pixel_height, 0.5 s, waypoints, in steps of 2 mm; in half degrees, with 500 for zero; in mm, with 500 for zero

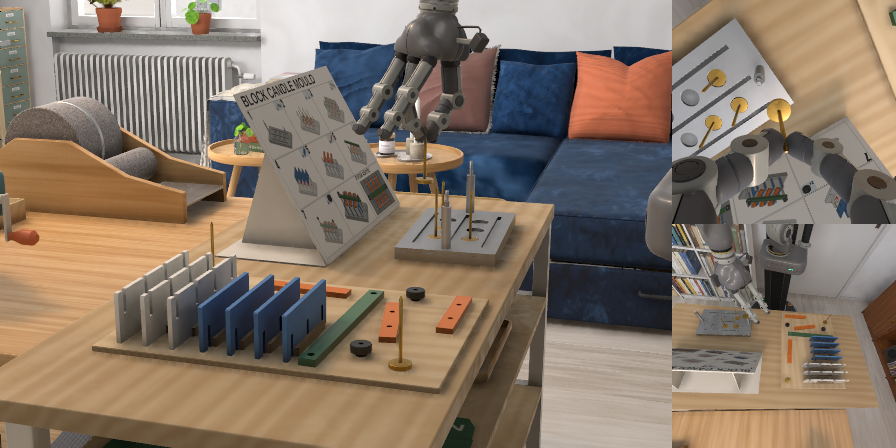R 138 271 1605, -9 99 -6, -79 -11 -60, 0, tips 0 -11 175, 30 108 170, 0 11 177, -30 106 172. Camera 1264, 0 26 97, 100 1 0

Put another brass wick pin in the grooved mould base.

R469137481500505500500t500511495i500500500m500484493r500502499
